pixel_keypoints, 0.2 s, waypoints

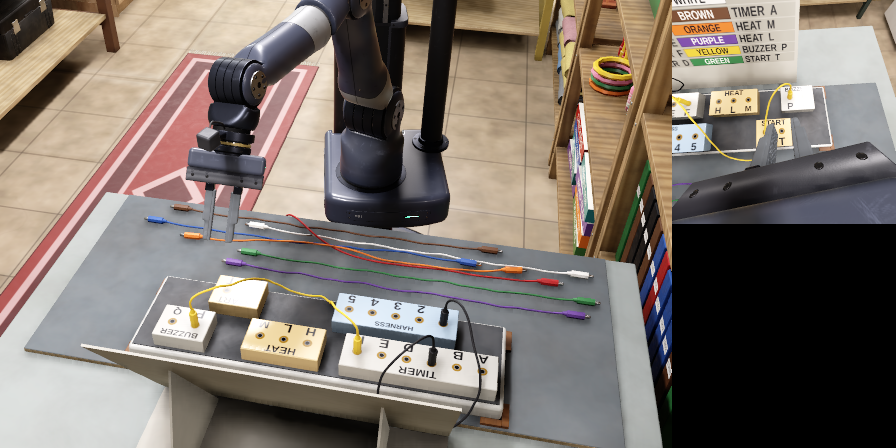R -175 13 1110, -14 99 10, -99 -13 -9, 22. Base. Camera 1022, 1 -77 -64

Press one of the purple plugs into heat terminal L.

R406384494409501513382498506 B500500500
